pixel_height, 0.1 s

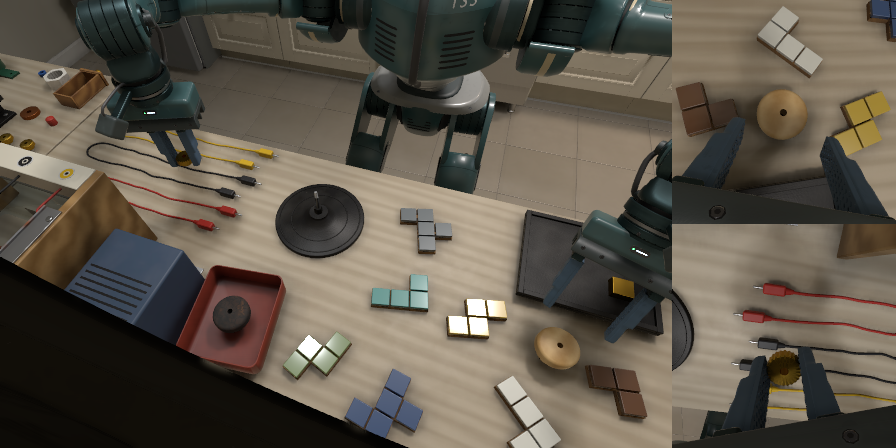R -266 424 434, 0 100 -1, -100 0 -1, 25. L 288 475 180, -34 84 -42, -78 0 62, 66. Base. Camera 555, -4 82 57, 100 5 0

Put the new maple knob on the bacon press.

R183156131500500500475 L577320070500499500500 B500500500
